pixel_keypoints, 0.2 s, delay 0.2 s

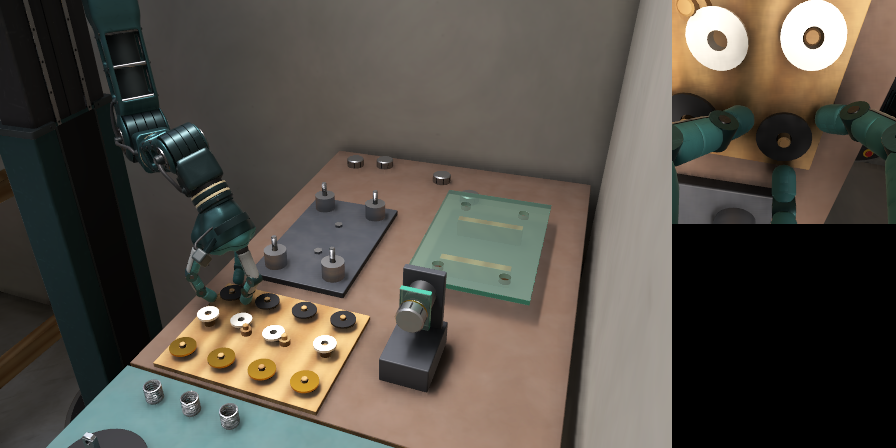R -172 107 1000, 3 86 50, -77 -31 57, 49, tips 0 -32 152, 29 17 152, -29 17 152. Base. Camera 619, -3 -86 -51

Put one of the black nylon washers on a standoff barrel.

R387503501408606505385587498t500507500i494497500m506497500 B500500500
